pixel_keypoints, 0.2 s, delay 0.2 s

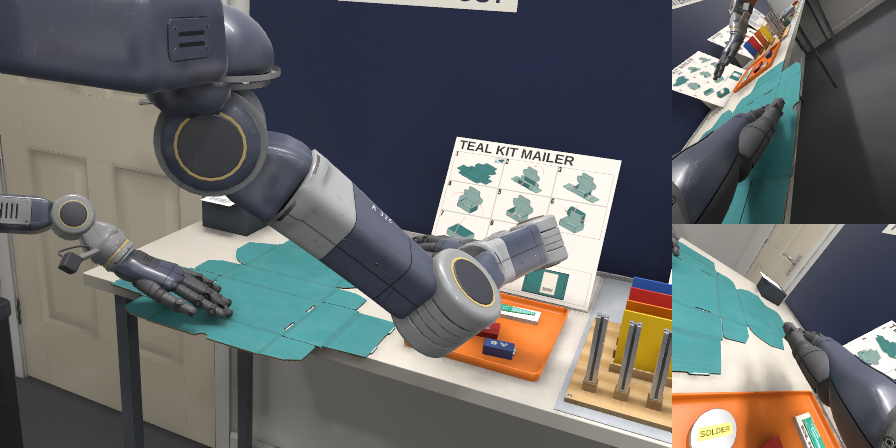R 172 113 1187, -24 76 61, -46 -64 62, 28, tips 56 104 75, 26 141 100, 4 153 102, -18 144 98, -40 122 87. L -271 171 1164, 17 92 34, -98 14 12, 24, tips 55 -104 74, 26 -141 100, 6 -144 111, -17 -140 103, -40 -121 87. Base. Camera 1344, 5 -94 -33

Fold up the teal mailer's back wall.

R625531508610626506592593509t501500500i501502497m500499501r500500500l500502498 L292553475295645492322649485t500500500i501498497m498492491r499497495l500498499 B500500500
